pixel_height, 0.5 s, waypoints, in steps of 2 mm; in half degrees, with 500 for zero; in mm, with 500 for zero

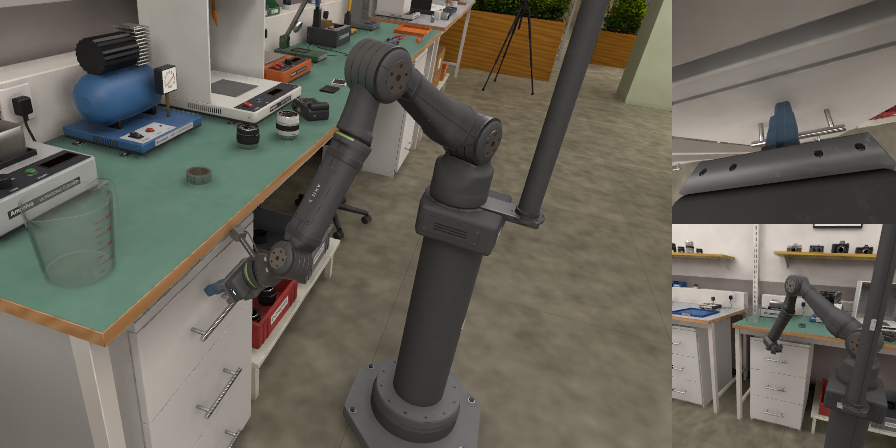R -209 701 887, -76 59 26, 32 0 95, 0. Camera 1424, 5 50 87, 100 -9 0

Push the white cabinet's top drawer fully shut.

R245289376500500500540
